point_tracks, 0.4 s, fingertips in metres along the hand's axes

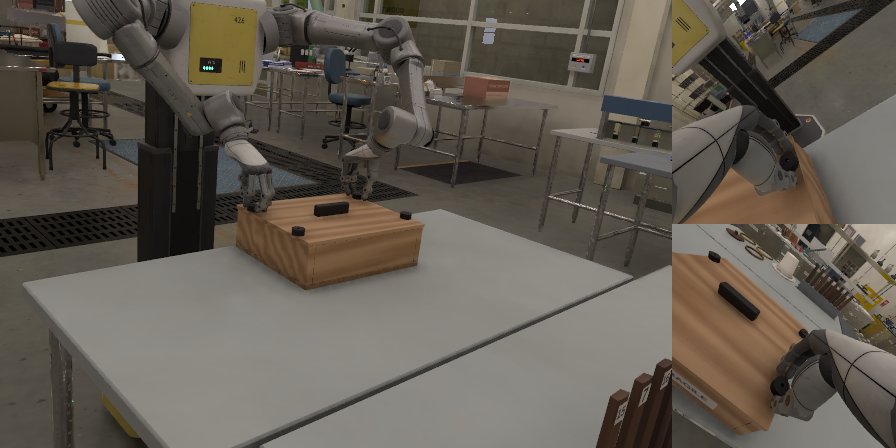R -192 -48 1443, -9 96 27, 70 25 -66, 36, tips 14 25 134, 26 77 136, 7 76 135, -11 44 70. L 58 -85 1645, -11 94 32, 70 31 -64, 34, tips 14 -25 135, 26 -76 135, 7 -76 135, -11 -43 70. Base. Camera 529, 10 -95 -30
0: (255.8, 151.9, 1.411)
1: (246.0, 199.9, 1.462)
2: (260.6, 205.3, 1.425)
3 thumb: (0.014, 0.025, 0.134)
4 index: (0.026, 0.077, 0.136)
5 middle: (0.007, 0.076, 0.135)
6 ring: (-0.011, 0.044, 0.070)
10: (362.6, 147.1, 1.606)
11: (364.2, 193.9, 1.627)
12: (349.6, 188.4, 1.662)
13 thumb: (0.014, -0.025, 0.135)
14 index: (0.026, -0.076, 0.135)
15 middle: (0.007, -0.076, 0.135)
16 ring: (-0.011, -0.043, 0.070)
base: (0.000, 0.000, 0.000)

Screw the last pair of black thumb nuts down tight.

0: (254.8, 152.2, 1.407)
1: (241.1, 202.1, 1.440)
2: (264.7, 203.2, 1.447)
4 index: (0.026, 0.076, 0.136)
5 middle: (0.007, 0.077, 0.135)
6 ring: (-0.011, 0.043, 0.071)
10: (363.4, 146.7, 1.611)
11: (367.1, 191.9, 1.650)
12: (347.1, 189.9, 1.642)
16 ring: (-0.011, -0.044, 0.072)
